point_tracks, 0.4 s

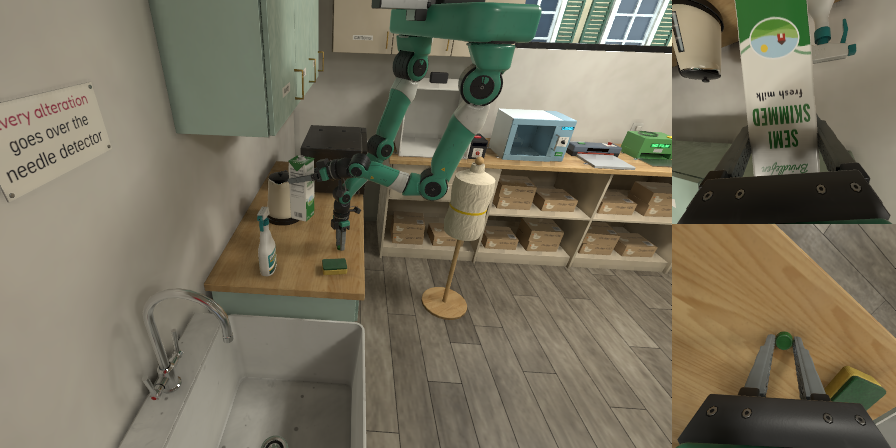R 19 94 1497, -2 86 51, 47 46 -75, 26. L -137 -167 1224, -87 8 49, -40 45 -80, 67. Base. Camera 860, 3 -86 -51
0: (340.2, 220.7, 1.436)
1: (336.8, 241.9, 1.515)
2: (341.9, 247.4, 1.480)
10: (325.3, 170.7, 1.166)
11: (290.0, 180.3, 1.190)
12: (302.1, 171.8, 1.259)
base: (0.000, 0.000, 0.000)

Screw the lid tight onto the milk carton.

0: (344.0, 216.4, 1.433)
1: (337.5, 238.9, 1.502)
2: (342.1, 243.4, 1.474)
10: (325.3, 170.5, 1.166)
11: (290.8, 179.6, 1.194)
12: (301.4, 172.1, 1.254)
